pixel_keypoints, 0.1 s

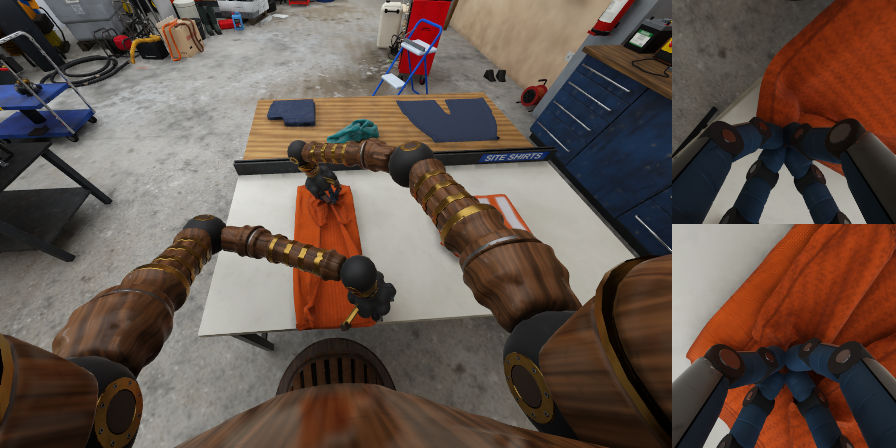R -14 -116 1009, 42 49 77, -91 30 30, 6, tips 0 -11 179, 13 1 178, 0 14 179, -12 1 180. L 134 258 723, 30 52 80, -95 24 20, 0, tips 0 11 178, 11 -2 178, -1 -9 181, -13 -3 178. Base. Head -5 55. Camera 806, 0 -57 -82

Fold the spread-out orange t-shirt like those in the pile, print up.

R484435500498460502494461498t500531477i459499467m500458466r545499463 L527603501533619499539618498t500470478i459501465m501545460r542503466 B500500500 E499500
